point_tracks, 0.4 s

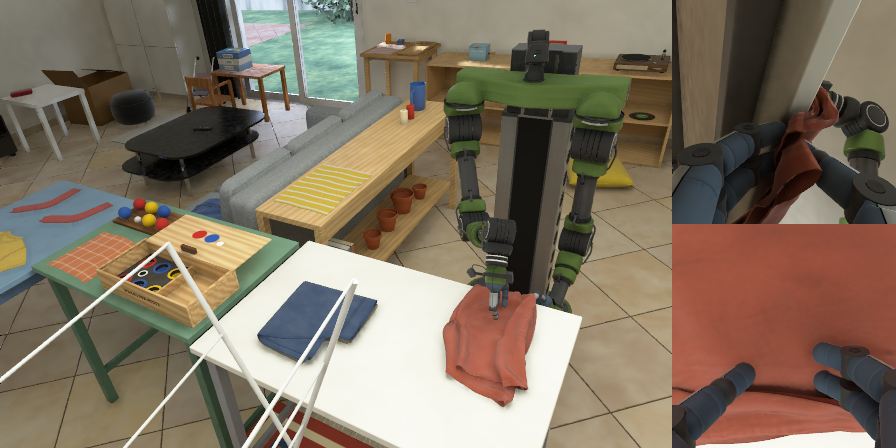R 479 249 1494, 20 87 46, 47 -49 73, 42, tips 0 -30 146, 12 29 146, -12 29 147. L 604 256 1598, -69 -19 -69, 39 -91 -14, 0, tips 0 10 146, 12 -7 147, -12 -6 147. Base. Camera 1852, -9 -85 -52
0: (495.0, 273.9, 1.440)
1: (494.7, 313.8, 1.472)
2: (499.5, 300.9, 1.517)
3: (0.000, -0.030, 0.146)
4: (0.012, 0.029, 0.146)
5: (-0.012, 0.029, 0.147)
10: (541.6, 307.2, 1.681)
11: (527.5, 301.3, 1.596)
12: (524.6, 306.9, 1.599)
13: (0.000, 0.010, 0.146)
14: (0.012, -0.007, 0.147)
15: (-0.012, -0.006, 0.147)
base: (0.000, 0.000, 0.000)

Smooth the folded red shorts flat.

0: (506.0, 276.0, 1.440)
1: (500.2, 314.7, 1.479)
2: (505.7, 301.9, 1.524)
4: (0.012, 0.030, 0.146)
5: (-0.012, 0.029, 0.146)
10: (541.6, 307.2, 1.681)
11: (527.4, 301.4, 1.596)
12: (524.6, 307.0, 1.599)
13: (0.000, -0.020, 0.128)
14: (0.012, 0.016, 0.135)
15: (-0.012, 0.017, 0.134)
